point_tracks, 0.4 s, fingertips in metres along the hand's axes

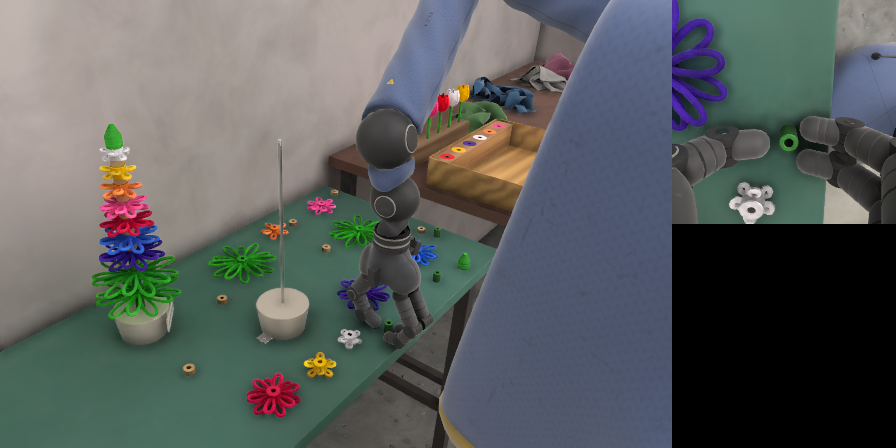R 86 189 1042, -2 87 49, 73 34 -59, 23, tips 0 -23 158, 15 22 160, -15 22 160. Camera 674, 3 -87 -49
0: (387.9, 273.9, 0.984)
1: (374.2, 325.0, 1.055)
2: (393.2, 336.0, 1.030)
3 thumb: (0.000, -0.023, 0.158)
4 index: (0.015, 0.022, 0.160)
5 middle: (-0.015, 0.022, 0.160)

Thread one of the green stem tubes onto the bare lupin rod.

0: (389.2, 271.3, 0.979)
1: (377.8, 324.3, 1.046)
2: (392.1, 332.5, 1.028)
3 thumb: (0.000, -0.018, 0.158)
4 index: (0.015, 0.017, 0.160)
5 middle: (-0.015, 0.017, 0.160)
